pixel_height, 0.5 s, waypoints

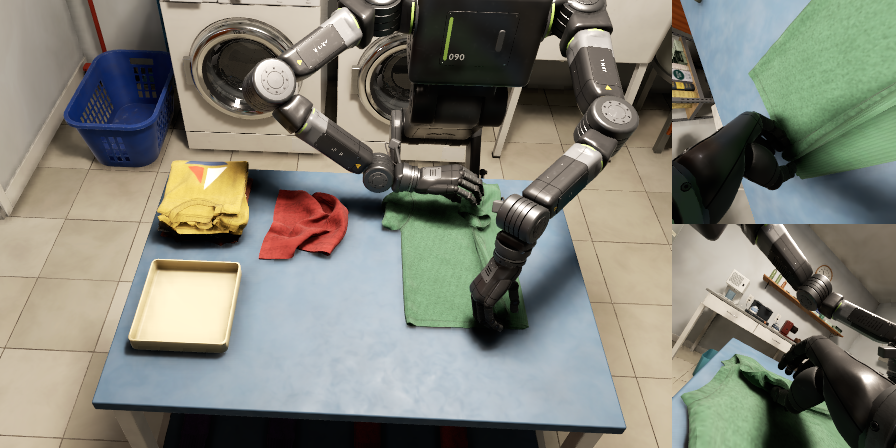R 320 991 1027, 70 71 -3, 71 -70 -13, 28, tips 15 26 124, 21 69 125, 4 68 125, -13 66 122, -28 67 110. L 343 1000 711, 49 85 -19, 87 -45 22, 26, tips 15 -26 124, 21 -68 125, 4 -67 125, -12 -66 121, -28 -66 110. Base. Camera 1034, 1 73 69, 100 -2 0

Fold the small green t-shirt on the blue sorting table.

R456194044501500516497t500500501i500497500m500498500r501502500l501502500 L491309035502499524500t500500500i500500500m500499500r500498500l500497500 B500500500
